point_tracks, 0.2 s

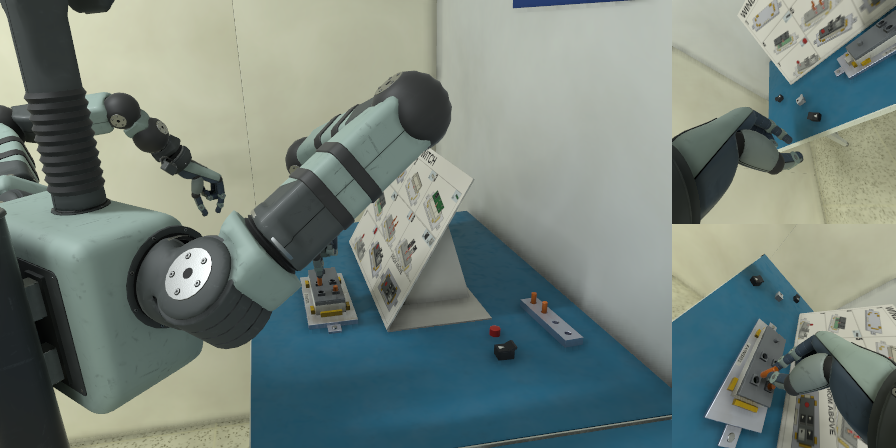R -28 84 1013, 6 93 36, 12 -36 92, 0, tips 14 30 104, 14 46 106, 5 38 53, -8 36 46. L -271 -32 1188, 6 94 35, -84 24 -50, 8, tips 13 -25 105, 13 -54 106, 5 -36 62, -8 -34 55. Base. Camera 517, -6 -94 -35
0: (315.0, 207.4, 0.970)
1: (319.2, 270.8, 1.004)
2: (320.7, 266.0, 1.022)
3: (0.014, 0.030, 0.104)
4: (0.014, 0.046, 0.106)
5: (0.005, 0.038, 0.053)
6: (-0.008, 0.036, 0.046)
10: (202.4, 154.2, 1.147)
11: (204.3, 209.7, 1.181)
12: (216.4, 206.9, 1.195)
13: (0.013, -0.025, 0.105)
14: (0.013, -0.054, 0.106)
15: (0.005, -0.036, 0.062)
16: (-0.008, -0.034, 0.055)
base: (0.000, 0.000, 0.000)

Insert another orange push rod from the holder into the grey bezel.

0: (315.1, 207.1, 0.970)
1: (319.3, 270.6, 1.003)
2: (320.8, 265.8, 1.022)
3: (0.014, 0.039, 0.101)
4: (0.015, 0.036, 0.102)
10: (202.4, 154.2, 1.147)
11: (204.2, 209.8, 1.181)
12: (216.5, 206.9, 1.195)
